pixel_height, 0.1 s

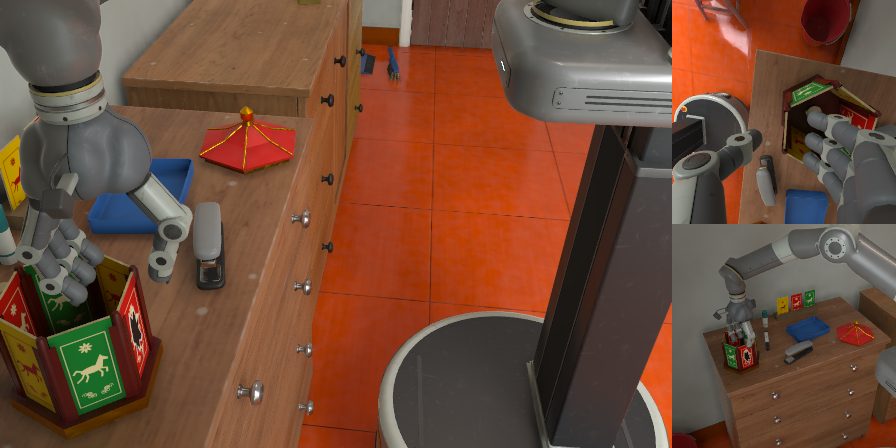R -218 440 530, 4 100 0, -100 4 -1, 55, tips 0 -40 176, 30 38 178, 0 38 178, -30 38 178. Base. Camera 610, 0 59 81, 100 -1 0

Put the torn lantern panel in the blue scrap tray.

R120270162500500500491t500506500i500496500m500495500r500496500
